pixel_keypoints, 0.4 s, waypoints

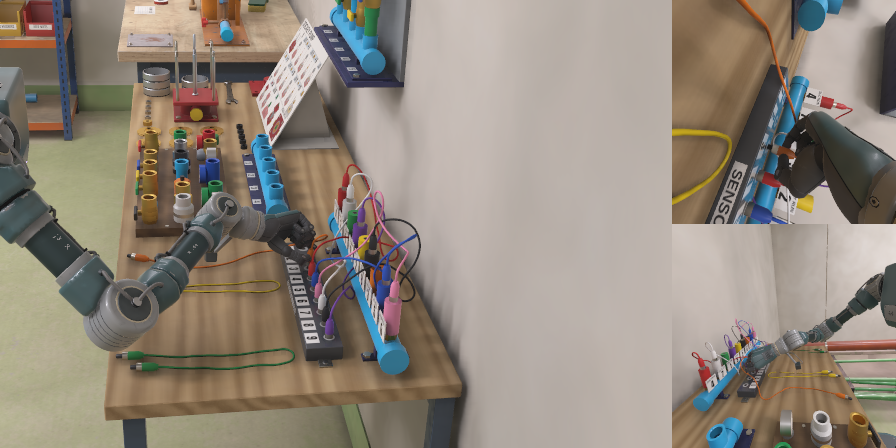R -44 69 1804, 80 60 0, 31 -42 86, 1, tips 17 36 106, 18 58 109, 6 45 63, -10 43 56, -22 42 51. Base. Camera 915, 5 -90 -44

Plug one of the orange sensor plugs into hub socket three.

R428500502474556504476551501t505528479i507472477m500500500r500500500l501501499 B500500500
